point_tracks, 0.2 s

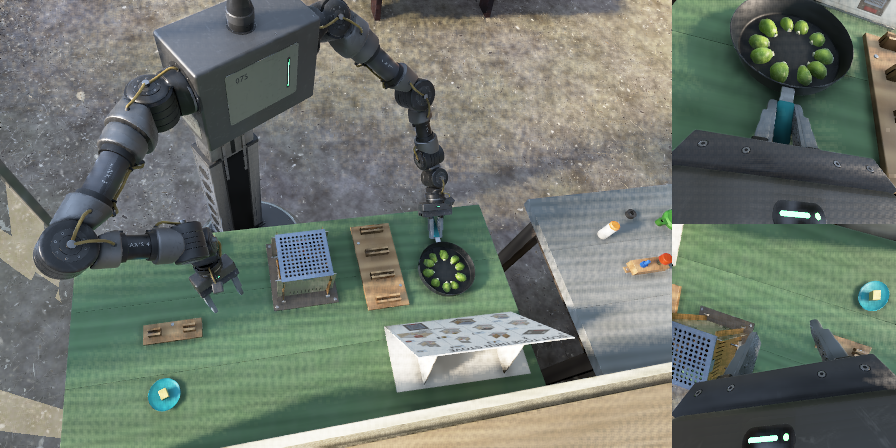R -292 200 1232, 17 72 67, -76 53 -38, 70. L 361 39 1668, 7 98 21, -98 11 -18, 21. Base. Camera 1460, 11 -47 -87
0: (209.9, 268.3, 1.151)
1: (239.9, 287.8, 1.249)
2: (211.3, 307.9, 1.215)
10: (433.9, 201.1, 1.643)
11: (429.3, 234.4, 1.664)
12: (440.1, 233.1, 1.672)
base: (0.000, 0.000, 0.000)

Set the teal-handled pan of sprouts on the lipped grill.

0: (209.9, 268.3, 1.151)
1: (239.9, 287.9, 1.249)
2: (211.4, 307.9, 1.215)
10: (435.5, 199.0, 1.630)
11: (433.6, 232.4, 1.652)
12: (438.8, 231.7, 1.656)
